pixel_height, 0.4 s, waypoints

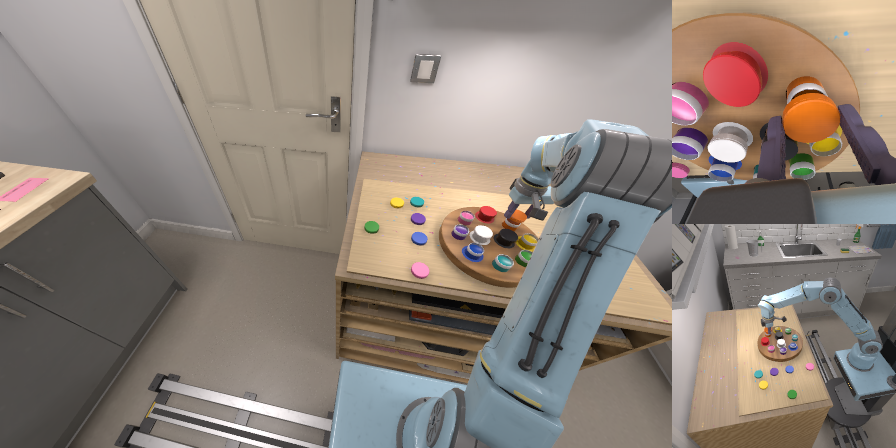R 505 492 504, 0 100 0, 100 0 -2, 45. Base. Camera 583, 0 73 69, 100 0 0

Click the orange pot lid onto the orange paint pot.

R508215081500499500491 B500500500
